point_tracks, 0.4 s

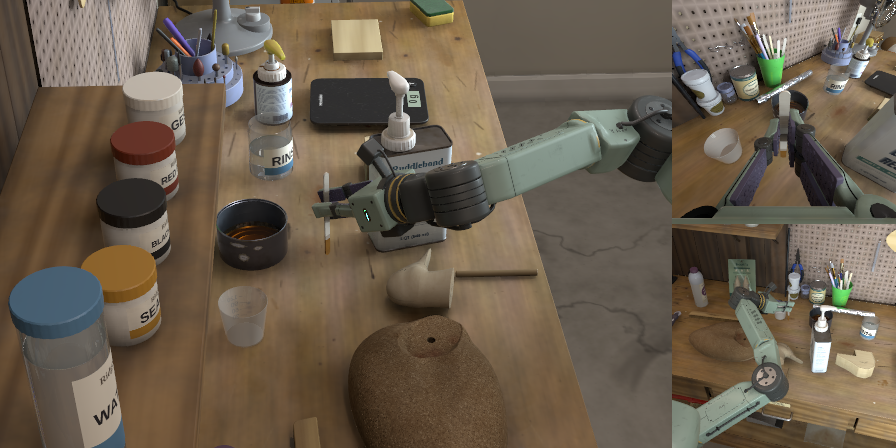R -11 -24 1564, -65 5 76, 66 -45 60, 8. Base. Camera 1980, 0 -81 -59
0: (386.3, 199.6, 1.473)
1: (320.5, 210.1, 1.556)
2: (333.9, 201.1, 1.572)
base: (0.000, 0.000, 0.000)

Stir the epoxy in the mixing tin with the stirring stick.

0: (322.5, 169.7, 1.538)
1: (268.3, 176.6, 1.628)
2: (278.6, 171.2, 1.639)
